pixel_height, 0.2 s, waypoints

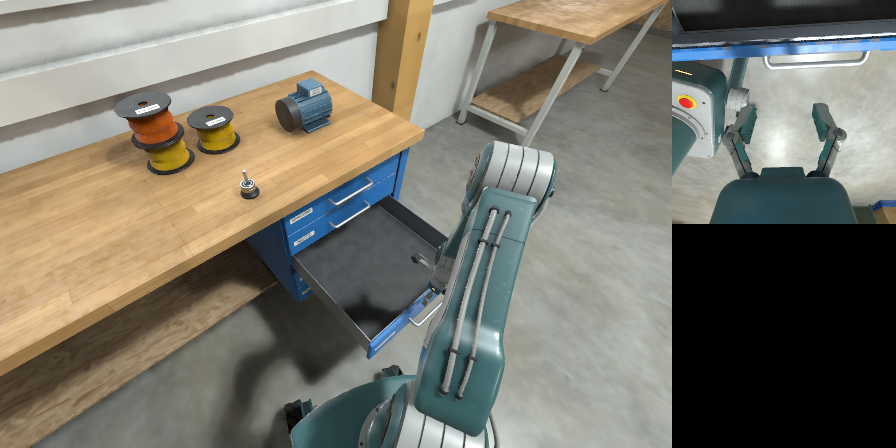R 289 828 434, -1 100 -1, 77 1 64, 55. Base. Camera 1028, 0 75 66, 100 0 0

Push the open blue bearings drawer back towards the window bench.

R430303151500500499500 B501500500
